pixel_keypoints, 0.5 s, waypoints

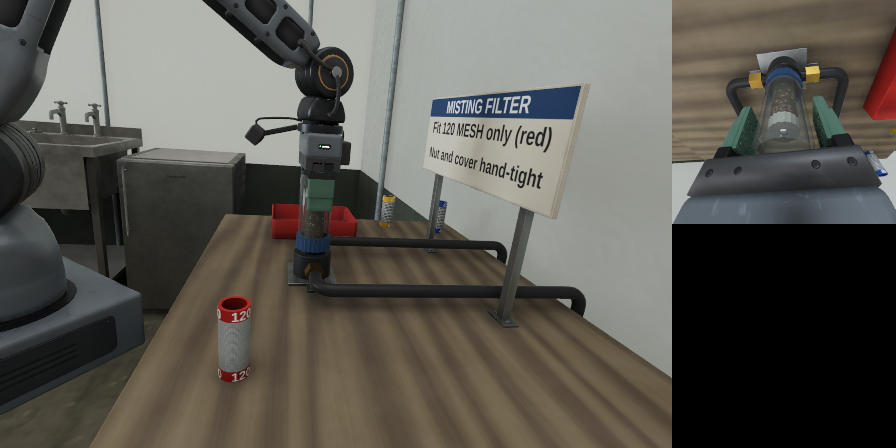R -32 -42 601, -7 96 28, -20 -29 94, 65. Base. Camera 264, 8 -96 -28

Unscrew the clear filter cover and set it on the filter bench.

R484345498457461522499456479 B500500500
